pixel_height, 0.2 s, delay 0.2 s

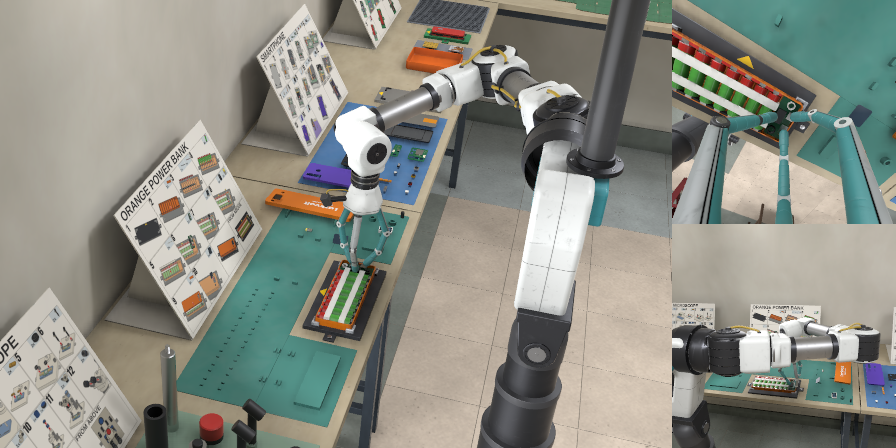R 117 1192 1670, 0 100 0, 27 0 96, 24, tips 0 -18 200, 15 9 199, -16 9 199. Base. Camera 1227, 3 55 84, 100 -6 0

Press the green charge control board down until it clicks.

R357266022500500500501t500499500i501500501m501499501
